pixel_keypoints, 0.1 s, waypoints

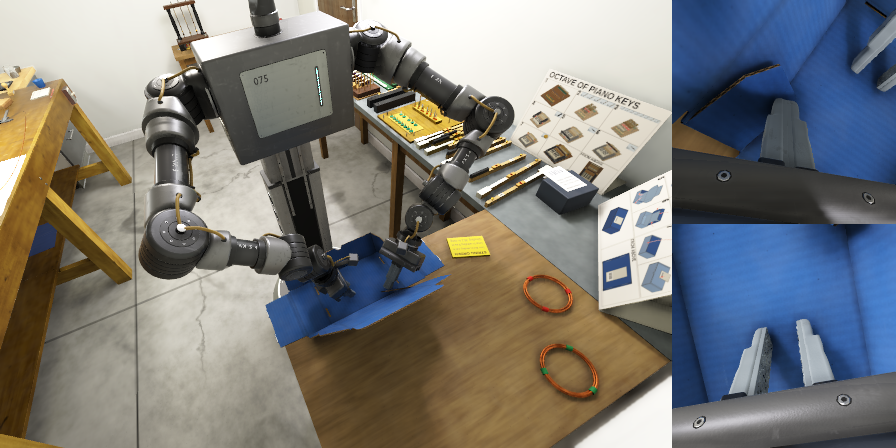R 35 189 911, 48 45 76, 43 63 -65, 24. L 149 170 885, -35 90 25, -75 -43 50, 0. Base. Camera 1632, -10 -68 -73

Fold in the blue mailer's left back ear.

R492578512507588514516608508 L567538493548591497555597497 B500500500
